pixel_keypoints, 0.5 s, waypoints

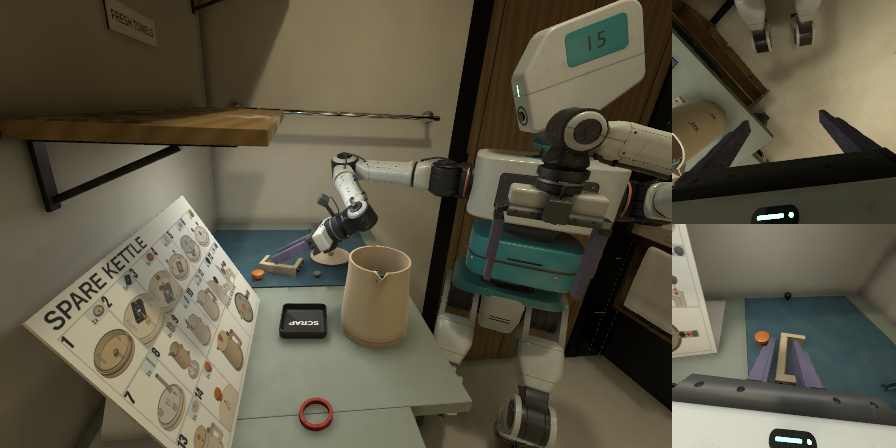R -153 87 890, -85 41 33, 20 -33 92, 31. L 345 101 575, -5 94 35, 91 18 -36, 128. Base. Camera 1261, 5 -94 -35

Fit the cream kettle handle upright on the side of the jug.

R480539516 L711488500 B500500500
